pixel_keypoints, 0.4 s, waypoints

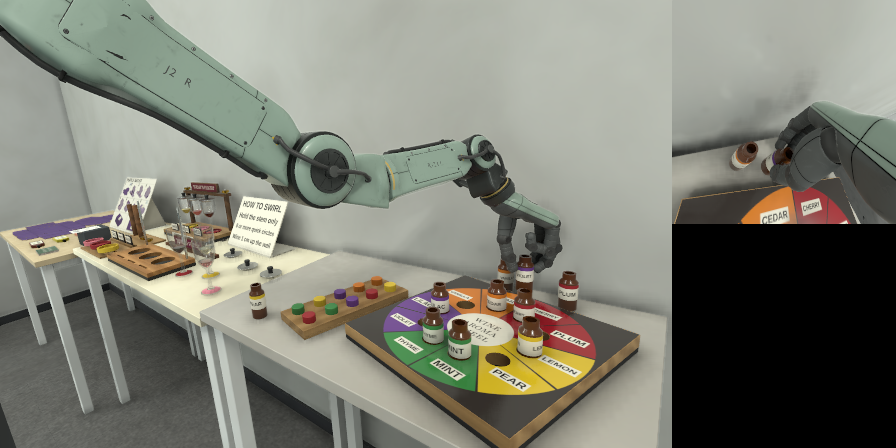R 394 82 771, 8 97 24, 100 -9 1, 25, tips 20 32 149, 30 76 150, 8 77 150, -13 48 73. Base. Camera 384, -8 -97 -24

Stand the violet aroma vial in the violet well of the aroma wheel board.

R677432460667522461682520460t500511498i500495499m500494498r500502495 B500500500
